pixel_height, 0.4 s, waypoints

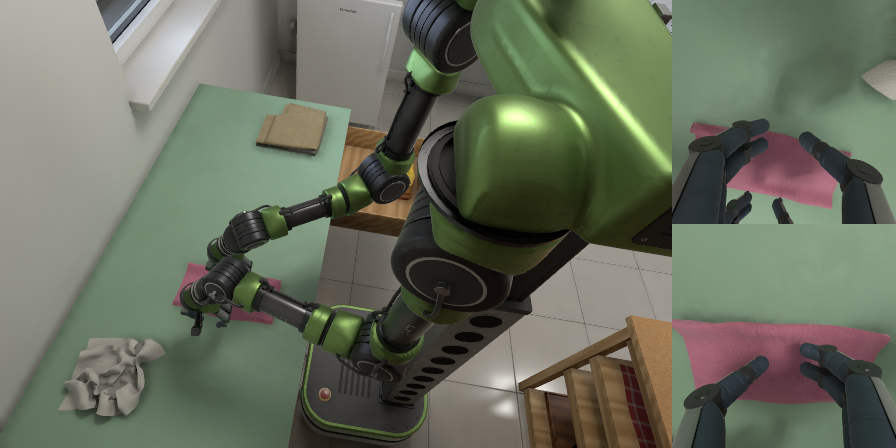R -195 998 511, 0 100 -1, 100 0 -1, 33, tips 0 -25 145, 12 25 146, -12 24 146. L -225 976 375, 1 100 0, -100 1 5, 32, tips 0 25 145, 12 -24 147, -12 -24 147. Base. Camera 1190, 8 82 57, 100 -9 0

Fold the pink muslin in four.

R231272194500507500496t500501500i500498500m500499500 L215310204500505500501t500500500i500500500m500500500 B500500500
